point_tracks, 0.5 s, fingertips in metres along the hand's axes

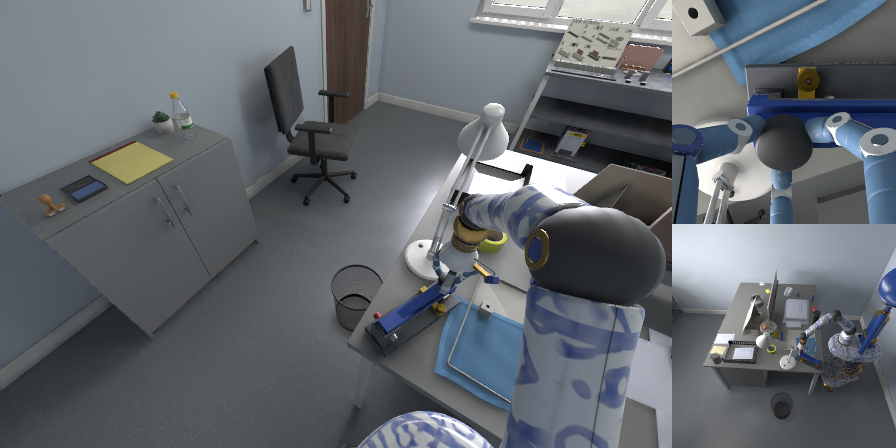R 298 151 762, 2 71 71, -100 3 0, 35, tips 0 -25 144, 20 15 143, -25 12 145. Base. Head 31 46. Camera 765, 0 -70 -71
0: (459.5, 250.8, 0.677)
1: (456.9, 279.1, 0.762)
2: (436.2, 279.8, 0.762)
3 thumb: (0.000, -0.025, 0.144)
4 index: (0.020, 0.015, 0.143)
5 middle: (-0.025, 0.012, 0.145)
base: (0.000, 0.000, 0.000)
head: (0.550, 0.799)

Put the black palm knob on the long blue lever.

0: (458.7, 251.7, 0.682)
1: (453.6, 280.3, 0.766)
2: (438.4, 280.8, 0.766)
3 thumb: (0.000, 0.016, 0.118)
4 index: (-0.024, -0.014, 0.101)
5 middle: (0.024, -0.014, 0.101)
